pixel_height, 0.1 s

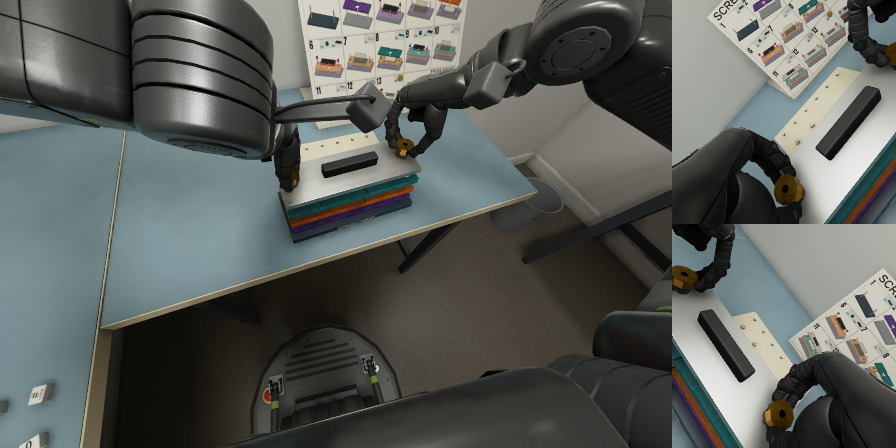R 135 272 313, 0 100 0, -69 0 72, 23, tips 14 28 124, 24 65 125, 6 66 125, -10 43 55, -22 42 50. L -62 274 238, 0 100 -1, 6 -1 -100, 23, tips 14 -28 124, 24 -66 126, 6 -65 125, -10 -43 55, -22 -42 51. Base. Camera 400, 4 87 48, 100 -4 0

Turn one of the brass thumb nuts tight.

R404143128500558500485t502520494i498493497m500490497r500500500l500500500 L289175126500554500485t503481494i498512497m500508497r500501500l501500501 B500500500
